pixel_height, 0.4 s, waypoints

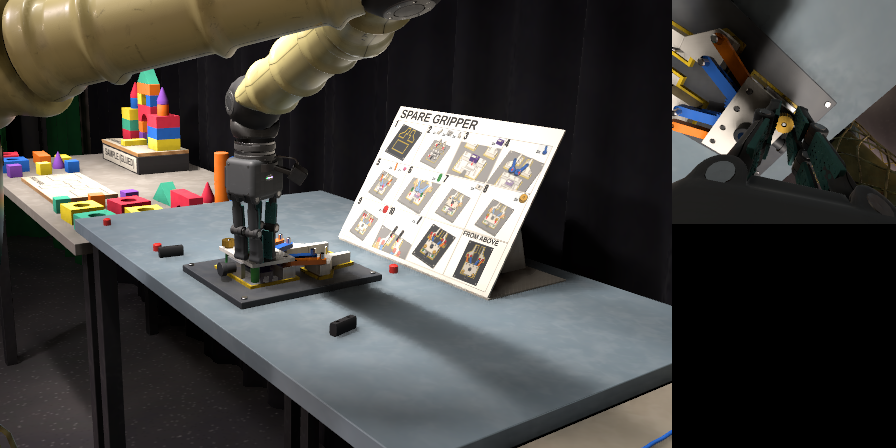R -121 335 1144, 0 100 0, -52 0 -85, 19. Base. Camera 408, 1 25 97, 100 -2 0

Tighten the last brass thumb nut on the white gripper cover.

R254247073500468500510 B500500499
